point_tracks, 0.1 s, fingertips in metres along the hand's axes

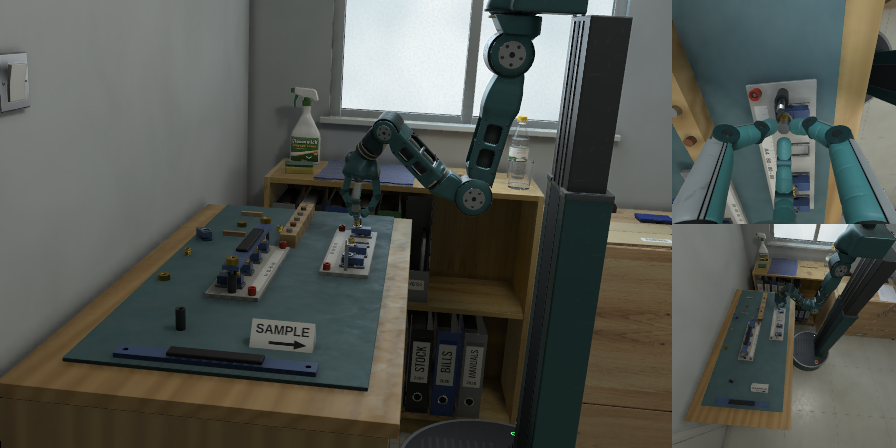R 56 -31 1857, -8 95 29, 74 25 -62, 16, tips 0 -17 152, 14 8 152, -14 8 151. Base. Camera 1409, 5 -96 -27
0: (361.0, 165.3, 1.821)
1: (351.6, 209.4, 1.868)
2: (362.3, 212.8, 1.845)
3 thumb: (0.000, -0.017, 0.152)
4 index: (0.014, 0.008, 0.152)
5 middle: (-0.014, 0.008, 0.151)
base: (0.000, 0.000, 0.000)

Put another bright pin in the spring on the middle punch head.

0: (360.4, 158.9, 1.818)
1: (350.2, 203.0, 1.866)
2: (362.5, 206.8, 1.840)
3 thumb: (0.000, -0.018, 0.152)
4 index: (0.016, 0.010, 0.152)
5 middle: (-0.016, 0.010, 0.152)
